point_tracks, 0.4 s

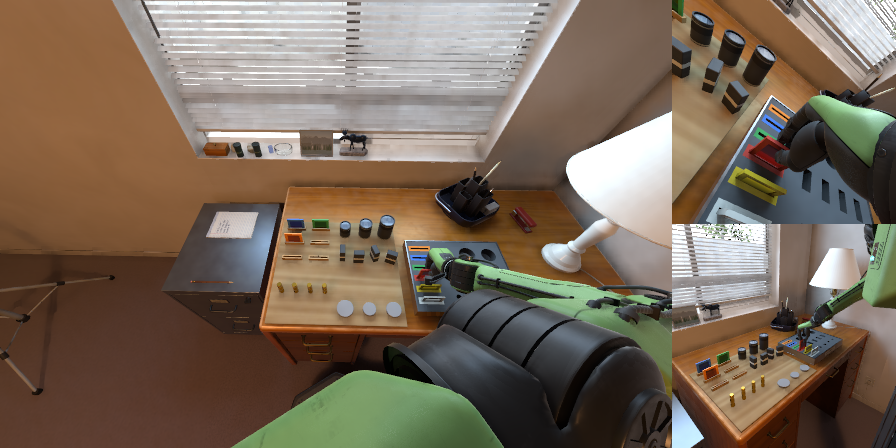R 312 154 789, 6 59 81, 4 -81 59, 0, tips 14 39 124, 22 53 125, 6 54 125, -10 43 56. Base. Head -28 52. Camera 812, 0 -62 -79
0: (440.6, 251.7, 0.692)
1: (430.3, 272.5, 0.783)
2: (429.2, 266.9, 0.795)
3: (0.014, 0.039, 0.124)
4: (0.022, 0.053, 0.125)
5: (0.006, 0.054, 0.125)
6: (-0.010, 0.043, 0.056)
base: (0.000, 0.000, 0.000)
head: (-0.488, 0.907)

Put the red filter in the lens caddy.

0: (439.3, 253.7, 0.700)
1: (429.3, 274.0, 0.791)
2: (428.1, 268.4, 0.802)
3: (0.018, 0.057, 0.116)
4: (0.021, 0.042, 0.120)
5: (0.005, 0.046, 0.121)
head: (-0.485, 0.907)
